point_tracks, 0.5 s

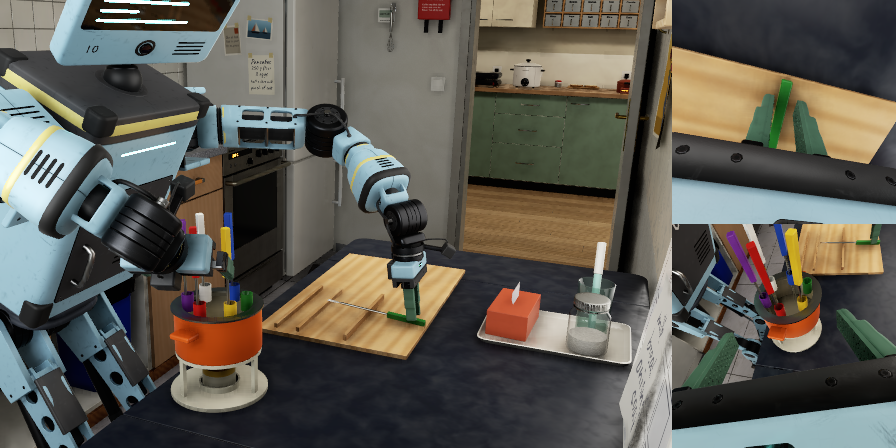R -214 66 1009, 5 27 96, 100 4 -6, 110. L 165 189 1501, 10 97 22, -35 24 -90, 23. Base. Camera 1369, 2 -96 -27
0: (162.9, 249.3, 0.894)
1: (142.1, 266.9, 1.013)
2: (231.0, 270.4, 1.005)
10: (407.7, 257.4, 1.474)
11: (409.6, 314.8, 1.481)
12: (414.8, 307.6, 1.520)
base: (0.000, 0.000, 0.000)

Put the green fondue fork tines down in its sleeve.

0: (162.7, 249.5, 0.894)
1: (142.0, 267.1, 1.013)
2: (231.0, 270.5, 1.005)
10: (407.0, 261.7, 1.477)
11: (409.3, 319.0, 1.484)
12: (414.5, 311.6, 1.523)
